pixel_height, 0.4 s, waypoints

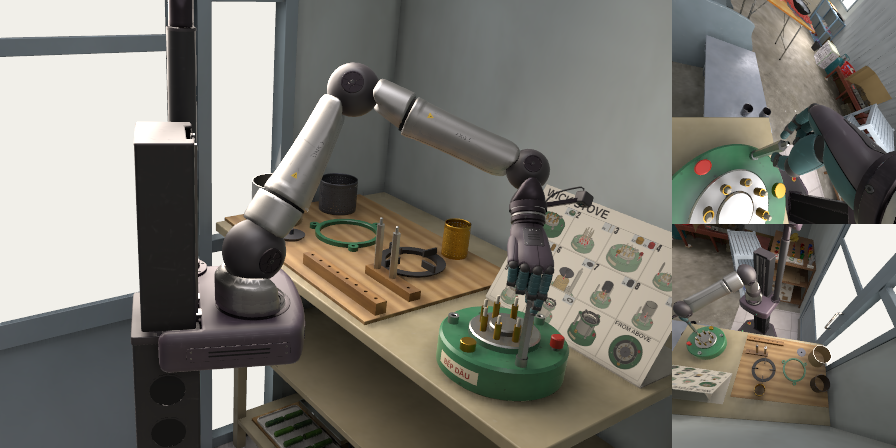R 381 578 1135, 0 100 0, -3 0 -100, 14, tips 16 27 124, 15 68 125, 7 43 70, -10 41 62, -21 40 56. Base. Camera 776, 2 37 93, 100 -6 0

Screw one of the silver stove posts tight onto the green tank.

R530302196500388500499t499500500i500500500m500500503r500500502l501499503 B500500500
